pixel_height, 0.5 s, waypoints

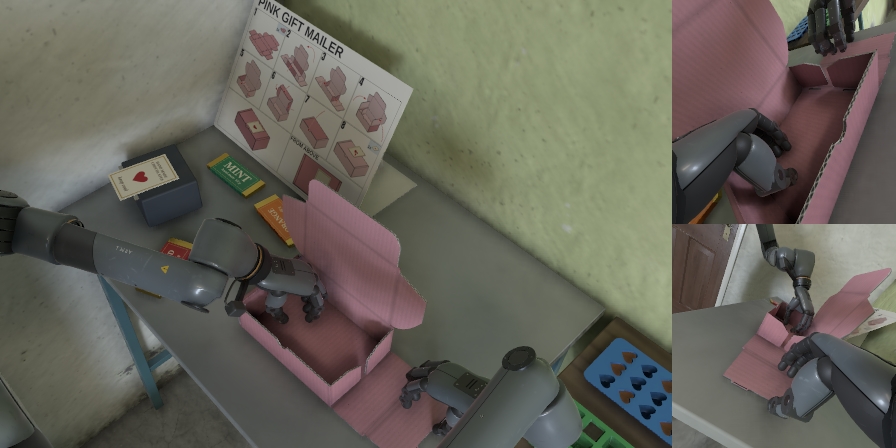R 133 1000 491, -27 96 9, -66 -26 70, 41, tips 17 18 124, 26 76 125, 6 76 124, -15 76 121. L -70 1006 673, -1 100 -1, -97 -1 -26, 26, tips 16 -25 123, 25 -67 124, 6 -68 124, -15 -70 121. Base. Camera 1024, 0 75 66, 100 0 0

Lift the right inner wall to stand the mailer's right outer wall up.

R419406022500500500500t500500500i500500500m500499500r500499500 L293320000500500503498t501498500i500501500m500500501r500500500 B500500500
